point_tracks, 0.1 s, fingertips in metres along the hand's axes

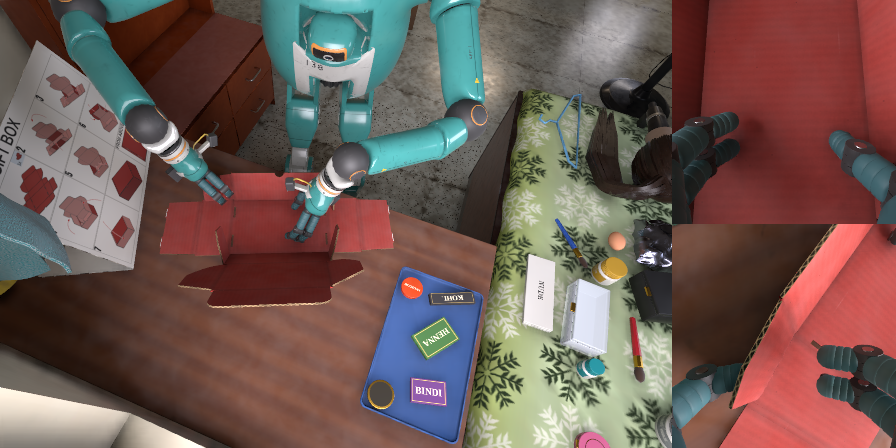R -279 -78 905, 31 46 83, 68 51 -54, 45, tips 0 -31 130, 12 30 131, -12 30 131. L -97 -9 898, -53 48 70, -1 -83 56, 70, tips 0 44 145, 12 -43 147, -12 -43 146. Base. Camera 796, 6 -51 -86
0: (185.2, 160.0, 0.805)
1: (210.7, 184.1, 0.922)
2: (224.6, 196.6, 0.888)
3 thumb: (0.000, -0.031, 0.130)
4 index: (0.012, 0.030, 0.131)
5 middle: (-0.012, 0.030, 0.131)
10: (319.7, 191.8, 0.814)
11: (294.9, 203.9, 0.923)
12: (293.0, 235.2, 0.873)
13 thumb: (0.000, 0.044, 0.145)
14 index: (0.012, -0.043, 0.147)
15 middle: (-0.012, -0.043, 0.146)
base: (0.000, 0.000, 0.000)

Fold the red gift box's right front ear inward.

0: (185.8, 163.5, 0.796)
1: (210.1, 189.1, 0.912)
2: (226.6, 199.1, 0.878)
3 thumb: (0.000, -0.032, 0.130)
10: (319.7, 195.9, 0.824)
11: (295.7, 204.7, 0.936)
12: (293.5, 239.7, 0.882)
13 thumb: (0.000, 0.048, 0.145)
15 middle: (-0.012, -0.055, 0.147)
